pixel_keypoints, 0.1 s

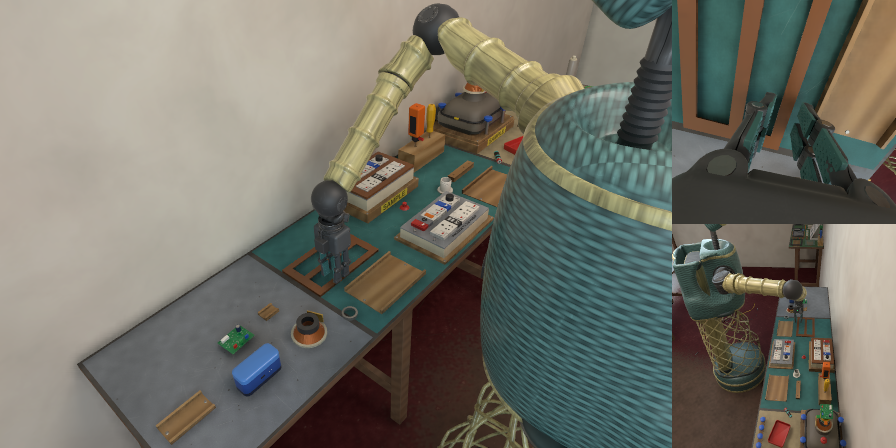R -3 121 1309, 6 78 62, 73 39 -56, 32. Camera 933, -6 -79 -61

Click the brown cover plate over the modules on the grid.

R496516503492562502506575502
